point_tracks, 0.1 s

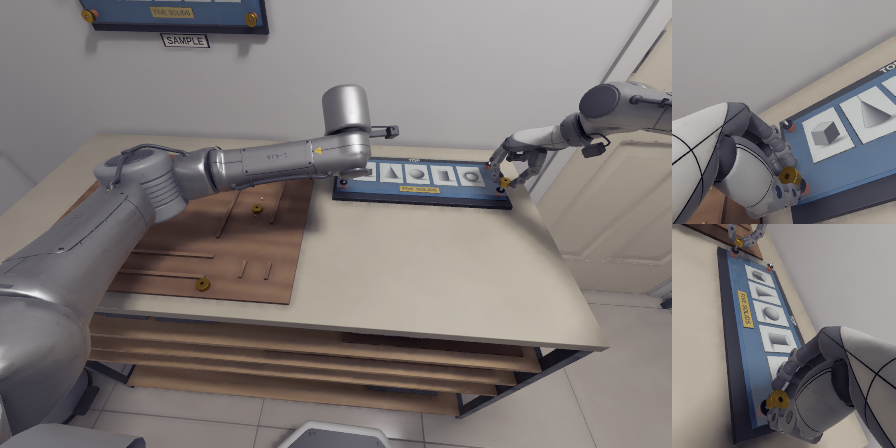R 405 -106 688, 1 67 75, -73 -51 46, 18, tips 16 34 134, 26 68 135, 7 68 135, -12 46 60. L 21 -129 709, 0 67 75, 12 74 -66, 17, tips 16 -34 134, 26 -66 135, 7 -67 135, -11 -47 60. Base. Camera 510, 0 -66 -75
0: (531.4, 132.6, 0.598)
1: (514.2, 181.6, 0.679)
2: (498.2, 174.7, 0.697)
3: (0.016, 0.034, 0.134)
4: (0.026, 0.068, 0.135)
5: (0.007, 0.068, 0.135)
6: (-0.012, 0.046, 0.060)
10: (344.8, 124.9, 0.619)
11: (344.8, 174.8, 0.696)
12: (342.8, 165.4, 0.721)
13: (0.016, -0.034, 0.134)
14: (0.026, -0.066, 0.135)
15: (0.007, -0.067, 0.135)
16: (-0.011, -0.047, 0.060)
base: (0.000, 0.000, 0.000)

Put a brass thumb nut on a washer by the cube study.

0: (530.1, 135.2, 0.603)
1: (510.0, 182.2, 0.687)
2: (500.3, 177.9, 0.698)
3: (0.015, 0.044, 0.131)
4: (0.025, 0.063, 0.134)
5: (0.007, 0.063, 0.133)
10: (344.7, 127.6, 0.623)
11: (344.3, 175.0, 0.705)
12: (343.1, 169.3, 0.720)
13: (0.016, -0.045, 0.131)
14: (0.025, -0.061, 0.134)
15: (0.006, -0.062, 0.133)
16: (-0.011, -0.046, 0.060)
